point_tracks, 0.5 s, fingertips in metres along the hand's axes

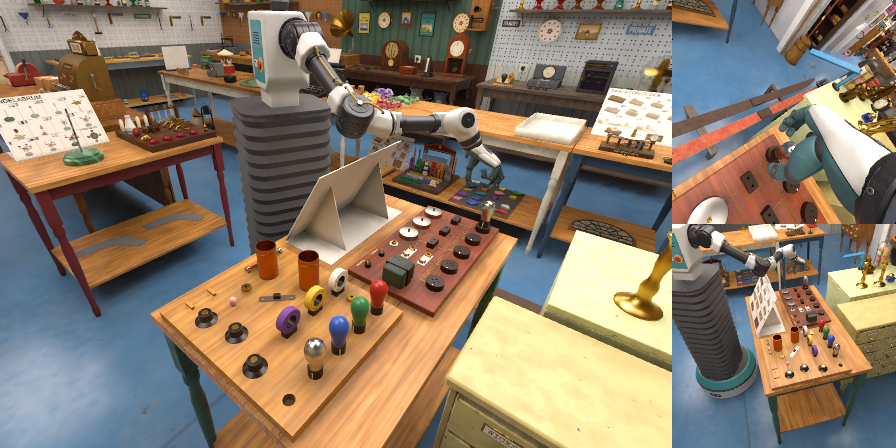R 466 -131 1112, -3 85 52, 98 12 -13, 54, tips 15 12 124, 24 81 126, 6 81 125, -10 40 66, -21 39 60. Base. Camera 597, 1 -86 -51
0: (488.8, 146.5, 1.050)
1: (467.3, 181.3, 1.117)
2: (490.9, 183.6, 1.107)
3 thumb: (0.015, 0.012, 0.124)
4 index: (0.024, 0.081, 0.126)
5 middle: (0.006, 0.081, 0.125)
6 ring: (-0.010, 0.040, 0.066)
7 little: (-0.021, 0.039, 0.060)
base: (0.000, 0.000, 0.000)

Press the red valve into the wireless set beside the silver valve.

0: (489.0, 146.4, 1.052)
1: (467.5, 181.1, 1.119)
2: (490.9, 183.4, 1.110)
3 thumb: (0.015, 0.013, 0.124)
6 ring: (-0.010, 0.040, 0.065)
7 little: (-0.021, 0.039, 0.059)
base: (-0.019, -0.012, -0.042)
